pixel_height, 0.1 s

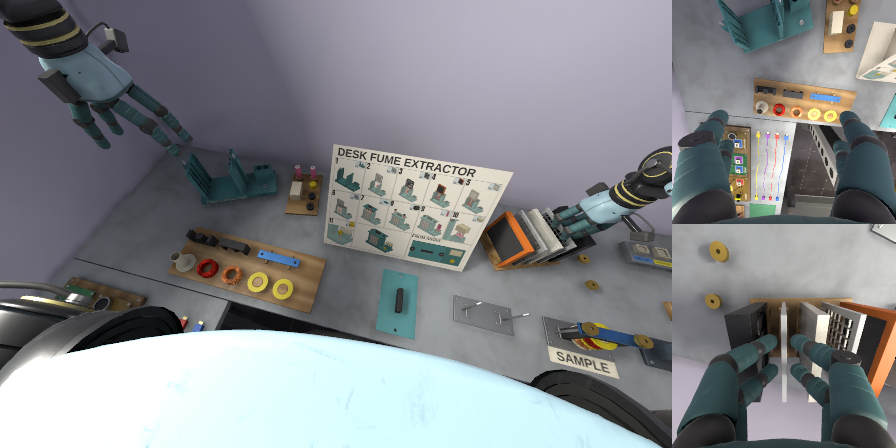R 598 508 281, 0 100 0, -99 0 -11, 13, tips 19 -15 131, 19 15 131, -19 15 131, -19 -15 131. L -336 261 326, 0 100 0, 99 0 -14, 112, tips 19 66 131, 19 -66 131, -19 -66 131, -19 66 131. Base. Head 8 60. Camera 645, 0 86 51, 100 0 0

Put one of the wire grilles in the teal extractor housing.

R564229133500500500492t500505500i500495500m500495500r500505500 L142137384500500500500
